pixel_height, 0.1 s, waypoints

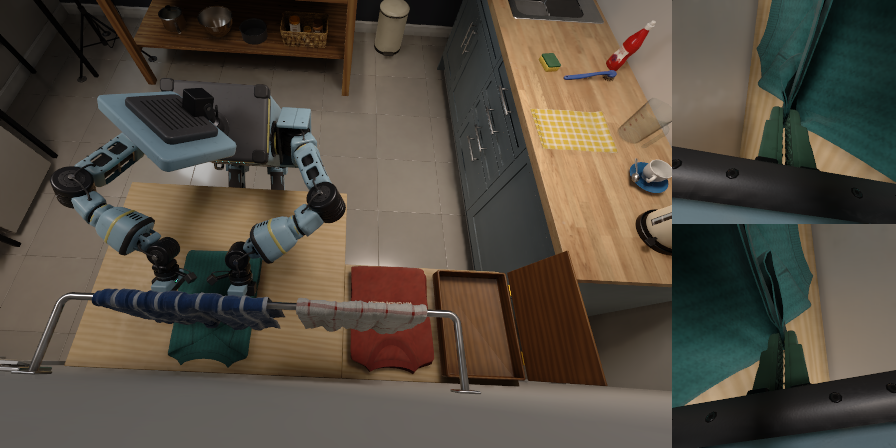R -492 1048 168, -3 72 -70, -3 -70 -71, 4. L -267 1048 156, -3 71 -70, 3 70 71, 5. Base. Camera 1131, 3 91 42, 100 -4 0

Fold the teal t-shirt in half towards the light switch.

R172323060504501499496 L241327061504500500501 B500500500
